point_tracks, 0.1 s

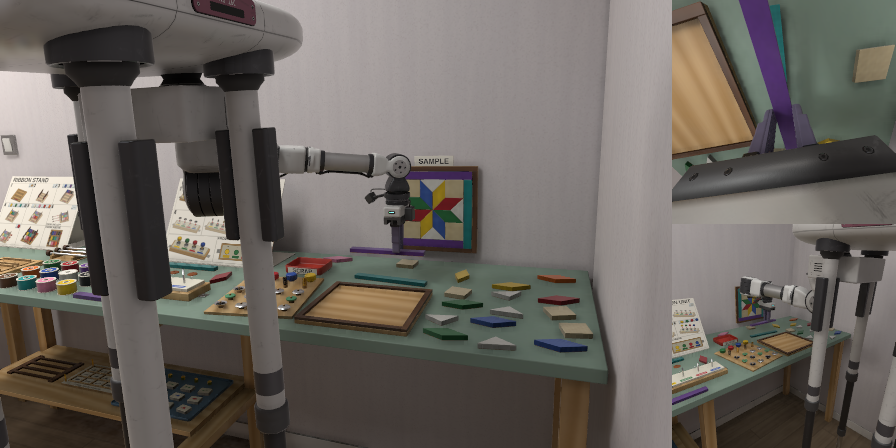R 171 63 1466, 4 98 21, 37 -21 91, 23. Base. Camera 479, -4 -98 -21
0: (396.3, 202.9, 1.442)
1: (394.8, 247.7, 1.447)
2: (398.9, 243.8, 1.486)
base: (0.000, 0.000, 0.000)

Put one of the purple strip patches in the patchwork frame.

0: (394.4, 206.9, 1.389)
1: (393.1, 253.0, 1.396)
2: (397.0, 249.4, 1.431)
